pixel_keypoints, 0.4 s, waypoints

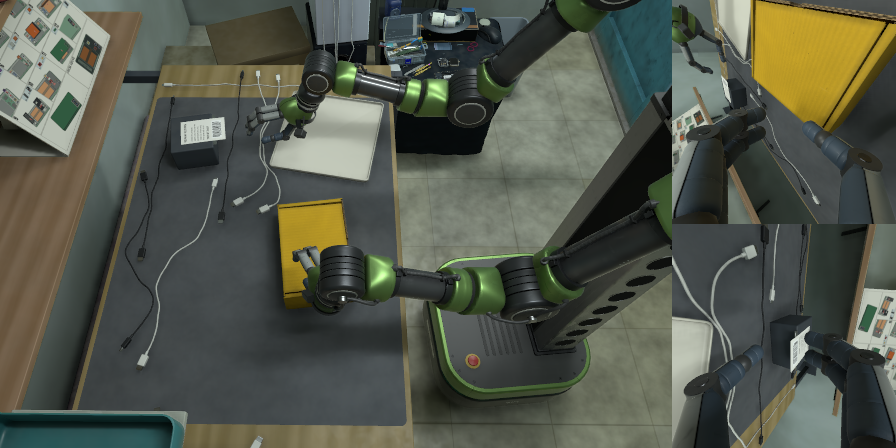R -192 -226 1271, -85 40 35, -48 -31 -82, 45, tips 0 -32 146, 12 30 146, -12 30 147. L -63 94 1037, -38 -23 90, 17 94 31, 40, tips 0 29 145, 12 -28 147, -12 -27 147. Base. Camera 1890, -1 -51 -86

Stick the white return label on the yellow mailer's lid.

R445313536414353532399333535t500500499i500500501m500500500 L490598501471589502465545500t500501500i500500500m500500500 B500500500
